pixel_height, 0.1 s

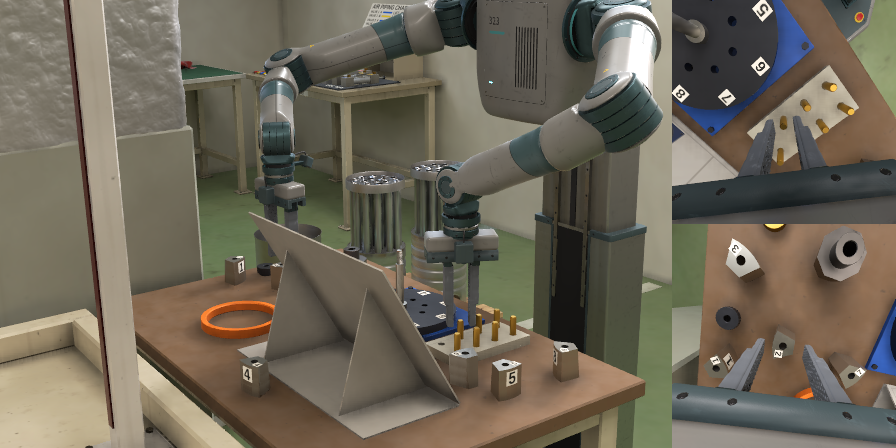R -137 645 2005, 0 100 0, 61 0 -79, 60. L 211 668 1653, 0 100 0, 100 0 2, 29. Base. Camera 725, -1 28 96, 100 3 0

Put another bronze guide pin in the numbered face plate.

R282253079 L460324045500500500500 B500500500
